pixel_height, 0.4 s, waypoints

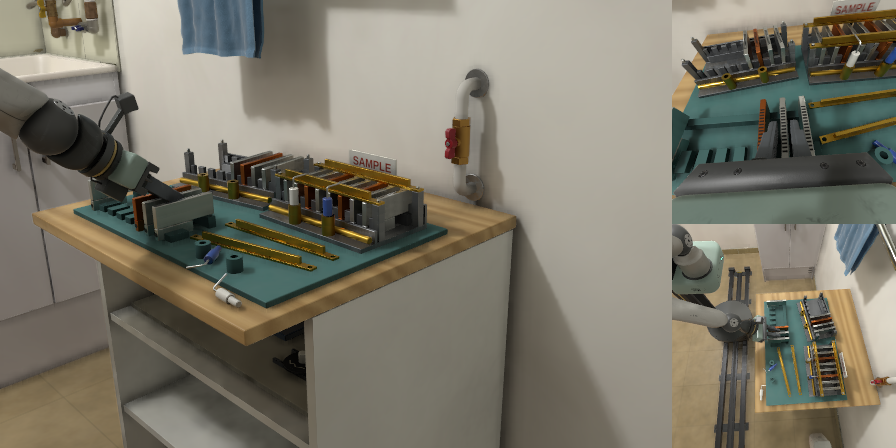R -270 336 1090, 56 62 54, 69 0 -72, 17. Base. Camera 400, -1 34 94, 100 2 0

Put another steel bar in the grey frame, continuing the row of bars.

R169194065500500500483 B500500500
